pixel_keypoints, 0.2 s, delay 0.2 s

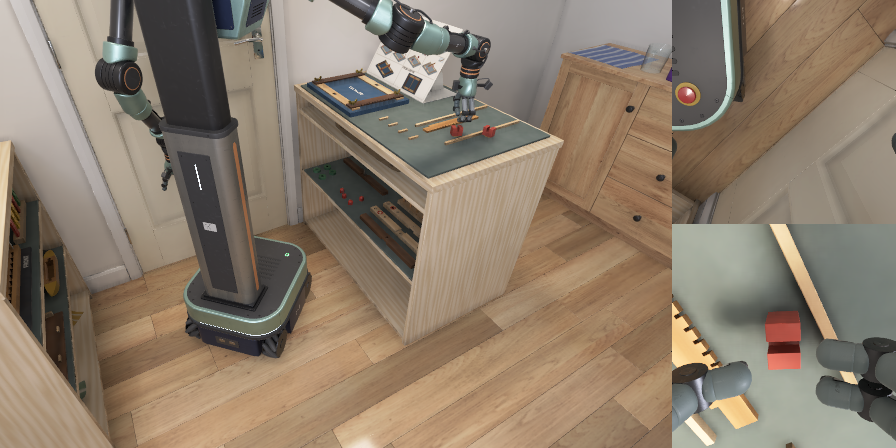R 426 -362 1425, -1 78 63, 10 63 -77, 34, tips 0 -26 129, 12 25 131, -12 25 131. L -618 -129 1649, -6 77 63, -95 -24 19, 126, tips 0 75 145, 12 -74 147, -12 -74 147. Base. Camera 1480, 0 -78 -62

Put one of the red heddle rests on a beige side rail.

R627298508618345505622353511t500500500i500500500m500500500 L340412500 B500500500
